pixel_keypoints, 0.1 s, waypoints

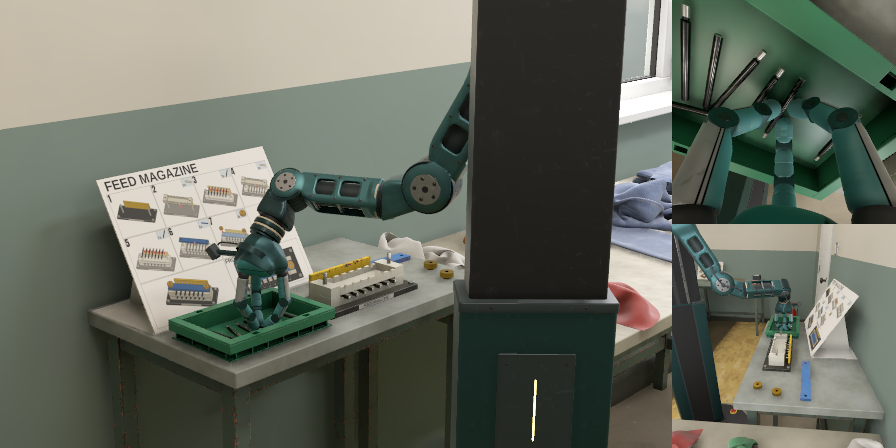R -138 174 1950, -3 97 24, 71 -15 69, 10, tips 0 -13 153, 12 7 152, -12 7 152. Base. Camera 707, 0 -96 -27

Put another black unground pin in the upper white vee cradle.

R424549500419646502428643498t500506497i494496497m506496497 B500500500
